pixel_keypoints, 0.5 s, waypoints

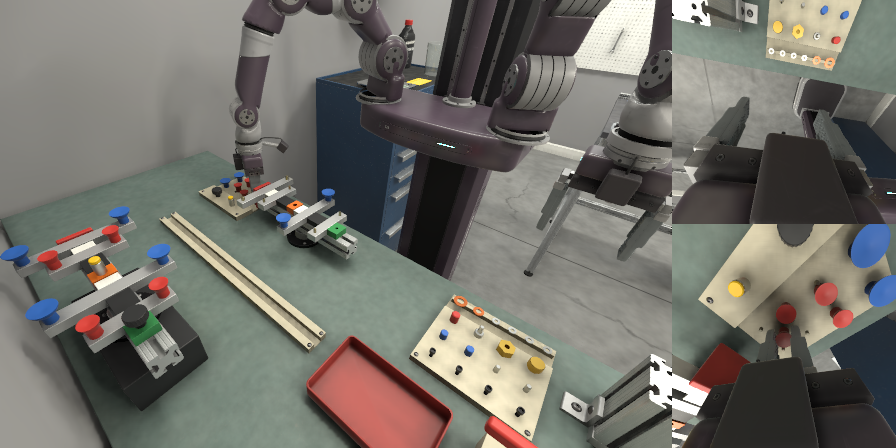R -232 -98 888, -3 79 61, -33 -59 74, 21. L 372 15 459, -2 80 61, -75 -41 51, 94. Base. Camera 501, 3 -79 -61

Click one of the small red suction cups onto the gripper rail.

R421354415427422430426417414 L792404500703491500791539500 B500500500
